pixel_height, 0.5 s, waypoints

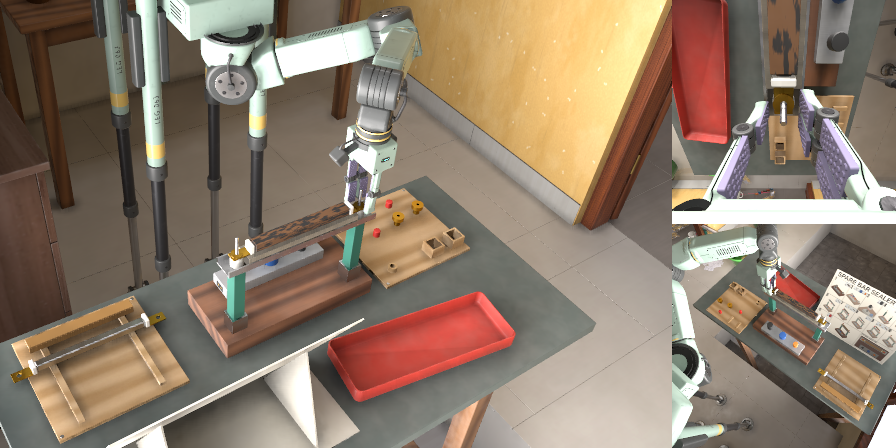R 143 925 1104, 0 100 1, -58 0 82, 31. Base. Camera 1166, 7 67 74, 100 -10 0

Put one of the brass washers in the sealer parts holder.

R362197241500500500485 B500500500
